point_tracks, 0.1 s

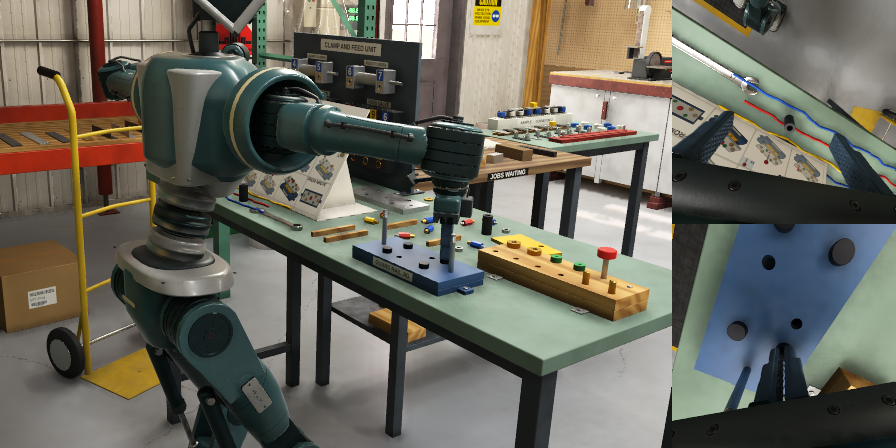R 215 55 1469, -2 96 27, 24 -26 93, 4. L -253 -212 1896, -3 96 27, -81 -18 55, 110. Base. Camera 506, 3 -96 -28
0: (448.7, 191.7, 1.436)
1: (444.2, 253.2, 1.458)
2: (445.5, 249.5, 1.481)
10: (234.5, 91.1, 1.863)
11: (216.2, 136.0, 1.932)
12: (254.3, 142.2, 1.860)
base: (0.000, 0.000, 0.000)

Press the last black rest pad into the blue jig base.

0: (450.1, 192.7, 1.437)
1: (445.5, 254.3, 1.457)
2: (446.9, 250.2, 1.483)
10: (236.0, 91.1, 1.864)
11: (217.4, 136.0, 1.932)
12: (255.5, 142.3, 1.861)
